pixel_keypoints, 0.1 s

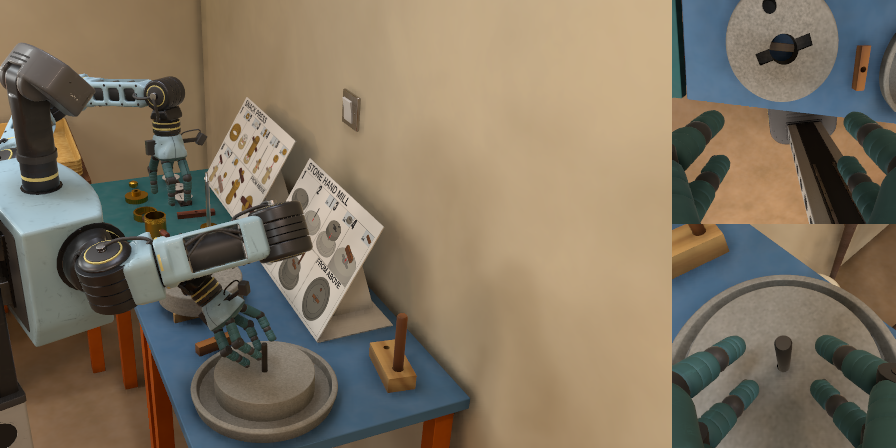R -156 245 1527, 64 76 12, -34 41 -84, 47, tips 19 -34 131, 19 29 131, -19 28 131, -19 -27 132. L -368 -71 1733, -1 94 34, 55 29 -78, 83, tips 19 49 132, 19 -50 132, -19 -50 132, -19 50 132. Base. Camera 1015, 3 -89 -45

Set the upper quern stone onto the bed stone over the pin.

R380603494431650504409694483t500483500i500520500m500522499r500477500 L337385523346467519334459511t500486500i500520500m500520500r500480500 B500500500
